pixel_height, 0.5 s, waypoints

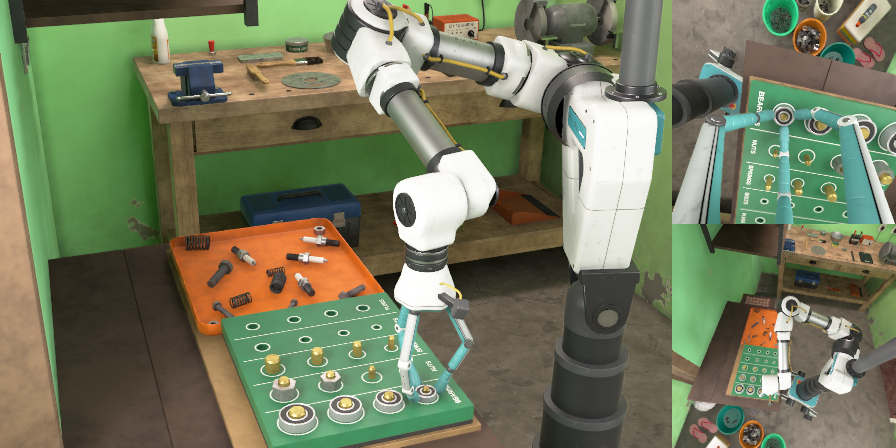R 122 768 1111, 1 100 0, -100 1 0, 25, tips 0 -23 199, 20 12 200, -10 6 197. Base. Camera 825, 0 41 91, 100 1 0

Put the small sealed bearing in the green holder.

R421386057500500500516t500492500i507504500m489506501 B500500500
